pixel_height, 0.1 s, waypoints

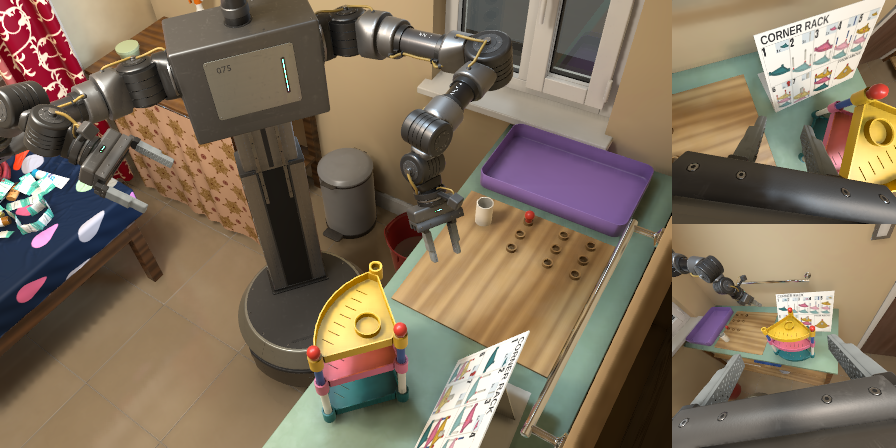R -424 773 818, 82 53 -20, -24 0 -97, 110. L 137 1075 847, 20 85 -49, -93 0 -38, 46. Base. Camera 1444, -7 75 66, 100 10 0

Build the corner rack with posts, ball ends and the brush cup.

R153182671500500500500 L449243355501493500500 B500500500
